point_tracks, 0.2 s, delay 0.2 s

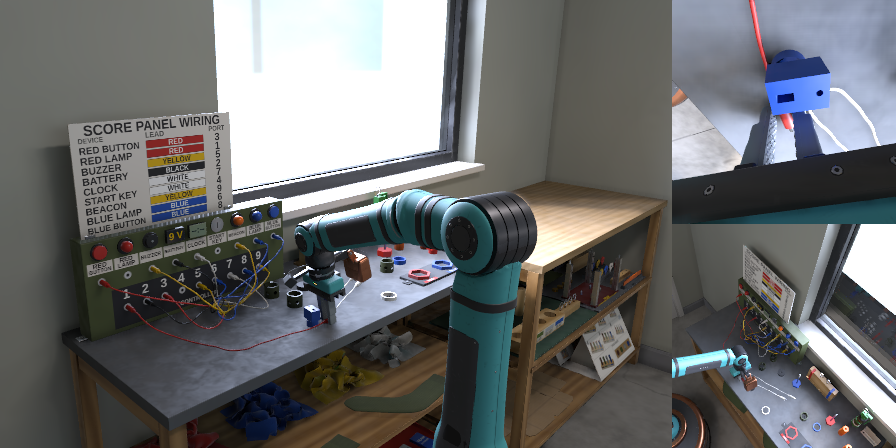R -19 234 1491, 13 92 38, -63 -22 75, 18. Camera 1508, 1 -96 -28
0: (321.0, 273.9, 1.446)
1: (332.2, 318.8, 1.477)
2: (322.9, 313.7, 1.506)

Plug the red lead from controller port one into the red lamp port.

0: (321.3, 274.1, 1.446)
1: (330.1, 317.8, 1.484)
2: (325.1, 315.0, 1.499)
